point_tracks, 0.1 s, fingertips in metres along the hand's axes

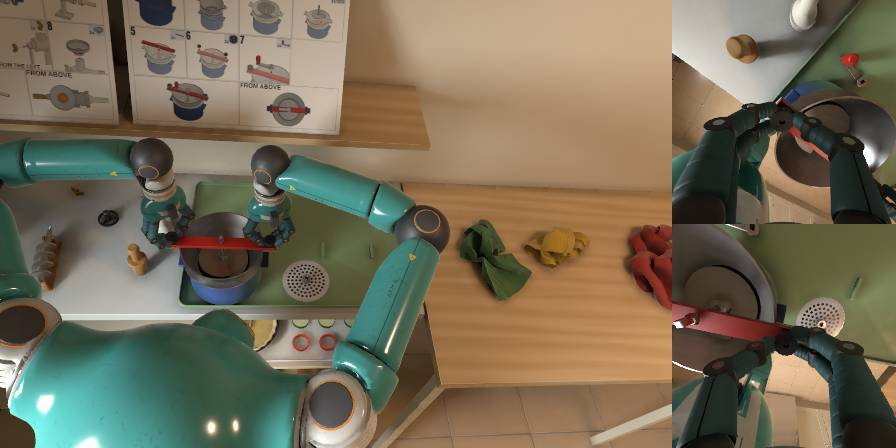R -149 33 1040, -13 60 79, 94 -19 29, 15, tips 0 -16 145, 12 15 146, -12 17 147. L -356 24 1014, -13 60 79, 74 -47 48, 15, tips 0 16 146, 12 -15 146, -12 -17 146. Base. Camera 1033, 13 -60 -79
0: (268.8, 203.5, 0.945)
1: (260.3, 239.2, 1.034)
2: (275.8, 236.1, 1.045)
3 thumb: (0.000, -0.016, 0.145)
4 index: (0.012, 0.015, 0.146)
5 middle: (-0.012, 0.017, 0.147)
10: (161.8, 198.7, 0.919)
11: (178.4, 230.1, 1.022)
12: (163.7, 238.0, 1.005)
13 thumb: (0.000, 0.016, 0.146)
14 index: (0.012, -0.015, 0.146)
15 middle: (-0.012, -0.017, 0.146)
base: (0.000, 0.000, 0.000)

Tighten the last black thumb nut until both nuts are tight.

0: (269.0, 203.5, 0.945)
1: (263.5, 236.6, 1.040)
2: (272.6, 238.7, 1.040)
3 thumb: (0.000, -0.007, 0.141)
4 index: (0.012, 0.008, 0.144)
5 middle: (-0.012, 0.007, 0.144)
10: (161.5, 198.7, 0.918)
11: (175.7, 233.6, 1.015)
12: (165.7, 234.5, 1.010)
13 thumb: (0.000, 0.005, 0.142)
14 index: (0.012, -0.009, 0.144)
15 middle: (-0.012, -0.008, 0.143)
